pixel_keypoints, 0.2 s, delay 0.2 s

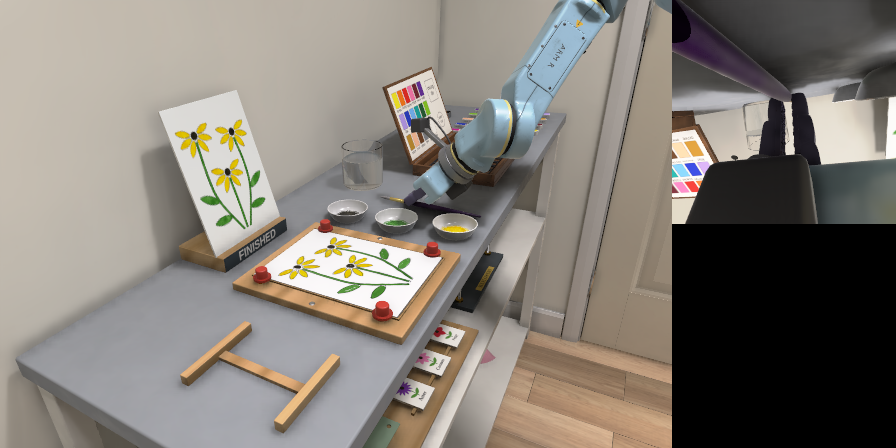R 138 -49 852, -58 48 65, -51 41 -76, 7. Camera 355, -5 -90 -44

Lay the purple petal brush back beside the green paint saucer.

R628401501579456498575461504
